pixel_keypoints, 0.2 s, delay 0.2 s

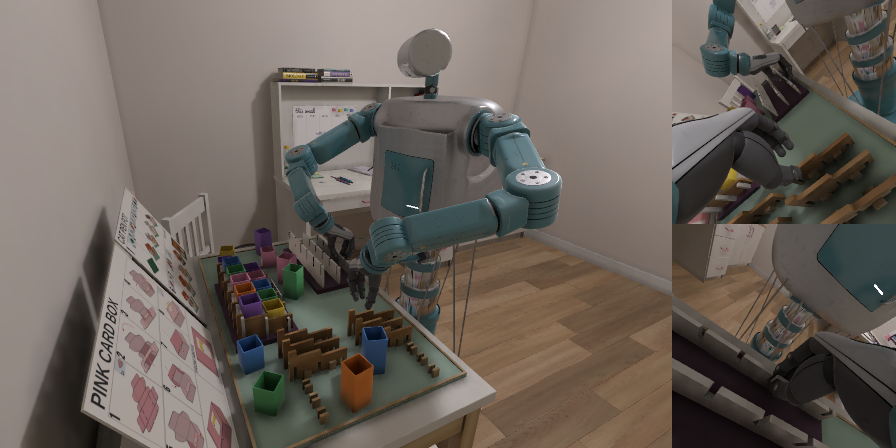R 13 107 1138, -2 90 43, 94 -13 31, 1, tips 16 37 125, 24 52 126, 7 54 125. L 65 174 828, -1 93 37, 44 33 -83, 25, tips 15 -27 125, 24 -67 126, 6 -66 125. Base. Camera 564, 2 -93 -37

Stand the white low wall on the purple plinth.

R504499501501550502505549499t503511497i498492497m500497498 L529549505531624509522611501t500496500i500503500m500502500 B500500500
